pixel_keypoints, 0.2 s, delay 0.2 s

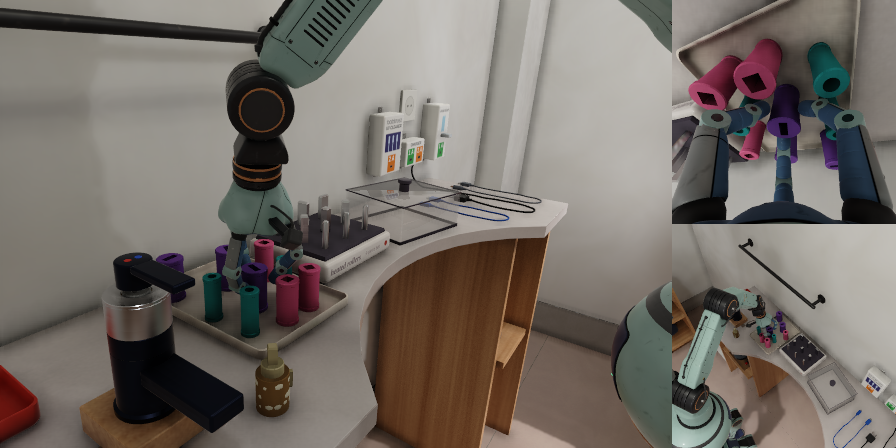R -114 71 666, -11 84 53, -99 -4 -13, 39, tips 0 -27 147, 24 13 147, -24 13 147. Base. Camera 350, 4 -94 -33

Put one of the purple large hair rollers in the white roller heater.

R420463500432574498405572502t500509498i488493496m512493496 B500500500
